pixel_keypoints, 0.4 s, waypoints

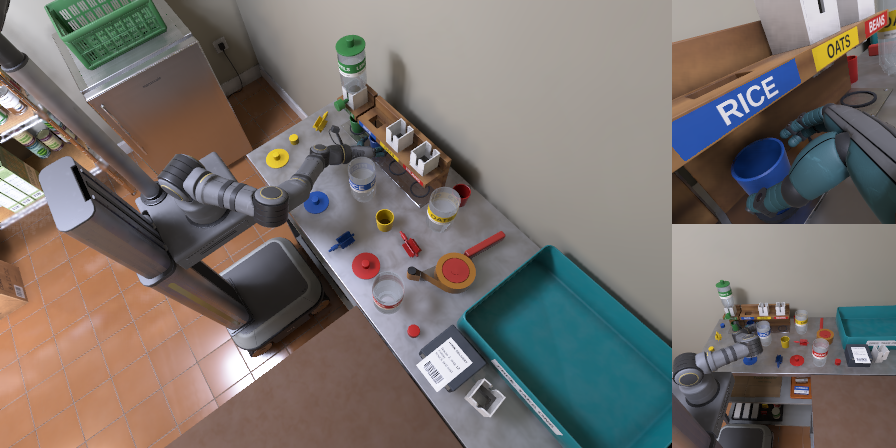R 136 -278 1278, 52 -52 67, 85 42 -33, 67, tips 13 -1 105, 18 79 106, 3 79 105. Base. Camera 1082, -12 -44 -89

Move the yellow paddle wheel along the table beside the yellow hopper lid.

R500391475507374487527385490t500504500i500496500m501496500 B500499501
